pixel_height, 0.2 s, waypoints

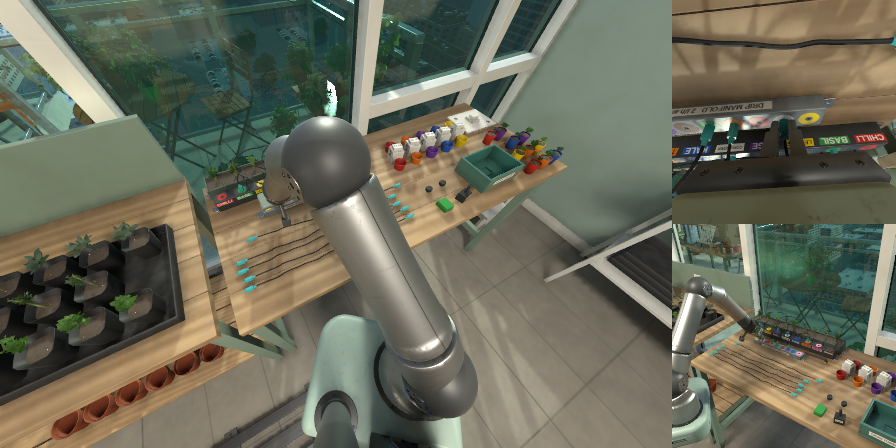R -211 618 516, -26 83 50, -88 0 -47, 12. Base. Head 11 56. Camera 667, 0 83 56, 100 0 0

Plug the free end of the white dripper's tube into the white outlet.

R276200049501500500511 B500500500 E501500
